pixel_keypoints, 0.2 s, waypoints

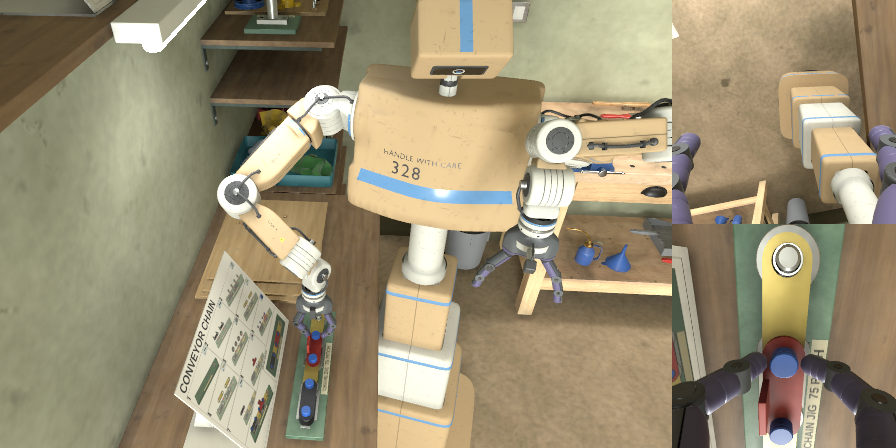R -54 291 1397, 0 78 63, 100 4 -6, 26, tips 0 -21 146, 0 21 146. L 343 122 991, 1 78 63, -96 -17 23, 126, tips 0 75 146, 0 -74 147. Base. Camera 1160, 0 -78 -63

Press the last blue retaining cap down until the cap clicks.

R477612496468657497488658496t500500500i500500500 L693523500 B500500500
